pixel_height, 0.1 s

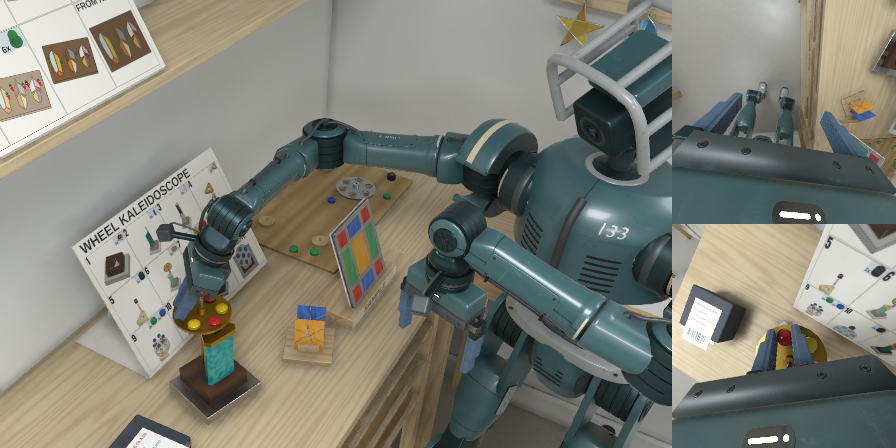R -219 944 1003, -43 90 -11, -25 0 97, 21. L 198 807 809, 0 100 0, -69 0 72, 110. Base. Camera 1145, 4 60 80, 100 -6 0

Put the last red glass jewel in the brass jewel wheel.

R180307199500500500494 L435339339 B500500500
